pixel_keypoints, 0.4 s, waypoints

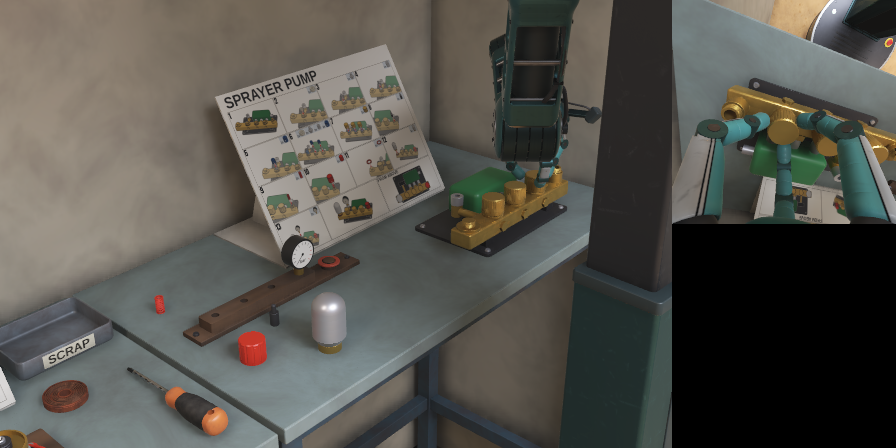R 354 -89 1590, 3 90 43, -83 26 -49, 37, tips 0 -28 151, 22 13 152, -23 13 152. Base. Camera 707, -3 -90 -44

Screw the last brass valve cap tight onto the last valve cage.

R702328499701416504693433496t500504500i499499500m505497500 B500500500
